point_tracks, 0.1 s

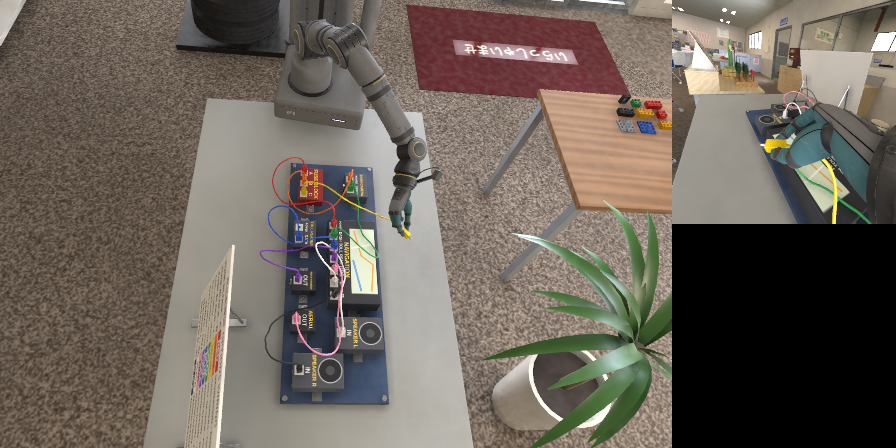R 183 18 1209, 24 90 37, -69 42 -59, 1, tips 11 30 104, 15 50 105, 6 38 52. Base. Camera 1184, 11 -51 -85
0: (395.0, 188.0, 1.165)
1: (405.8, 228.0, 1.216)
2: (401.1, 231.5, 1.203)
3: (0.011, 0.030, 0.104)
4: (0.015, 0.050, 0.105)
5: (0.006, 0.038, 0.052)
base: (0.000, 0.000, 0.000)

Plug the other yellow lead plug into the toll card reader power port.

0: (384.7, 171.2, 1.115)
1: (387.5, 213.0, 1.178)
2: (384.1, 216.3, 1.163)
3: (0.018, 0.055, 0.092)
4: (0.018, 0.025, 0.092)
